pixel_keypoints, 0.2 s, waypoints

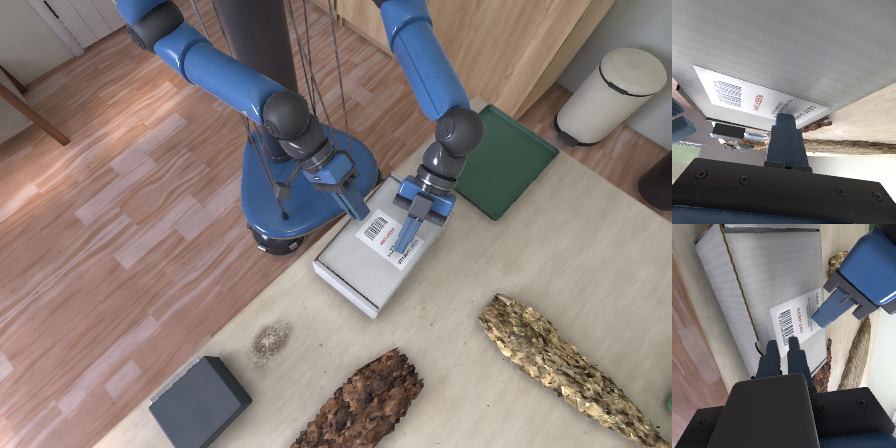R 43 -25 666, 56 69 47, 53 14 -84, 13. L 125 39 650, -33 84 43, 87 45 -21, 0. Base. Camera 1440, -2 -39 -92

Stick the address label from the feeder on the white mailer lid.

R469397460496469489518475435 L583434501561522500549513502 B500500500
